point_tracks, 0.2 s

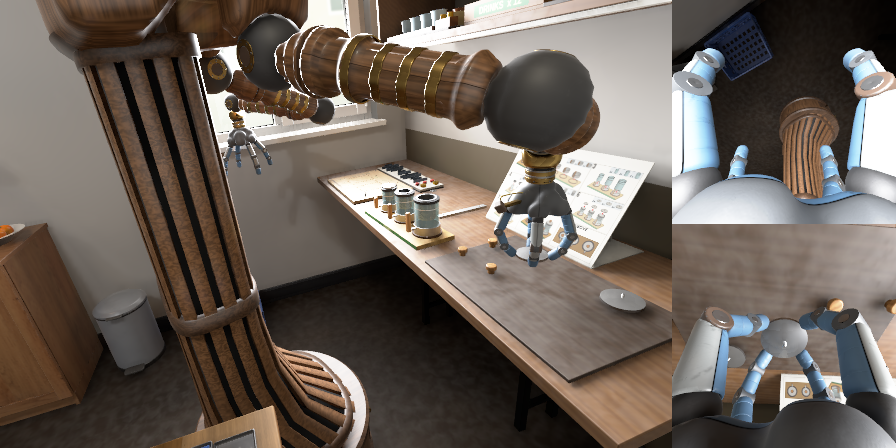R 476 67 869, 13 91 39, 40 -41 82, 64, tips 0 -42 178, 43 0 179, 0 42 179, -41 0 179. L -400 -258 1632, 11 91 40, 80 -32 50, 195, tips 0 110 179, 110 0 179, 0 -110 179, -110 0 179. Base. Camera 570, -12 -91 -39
0: (535.9, 204.3, 0.822)
1: (532.1, 259.0, 0.835)
2: (530.6, 242.6, 0.904)
3: (0.000, -0.042, 0.178)
4: (0.043, 0.000, 0.179)
5: (0.000, 0.042, 0.179)
6: (-0.041, 0.000, 0.179)
10: (241.5, 140.0, 1.584)
11: (268.4, 160.9, 1.686)
12: (224.5, 172.3, 1.577)
13: (0.000, 0.110, 0.179)
14: (0.110, 0.000, 0.179)
15: (0.000, -0.110, 0.179)
16: (-0.110, 0.000, 0.179)
base: (0.000, 0.000, 0.000)

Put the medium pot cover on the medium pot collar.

0: (517.7, 194.7, 0.862)
1: (514.0, 245.6, 0.881)
2: (513.9, 233.4, 0.938)
3: (0.000, -0.035, 0.175)
4: (0.031, 0.000, 0.175)
5: (0.000, 0.030, 0.175)
6: (-0.028, 0.000, 0.174)
10: (241.4, 140.0, 1.584)
11: (268.4, 160.9, 1.686)
12: (224.5, 172.3, 1.577)
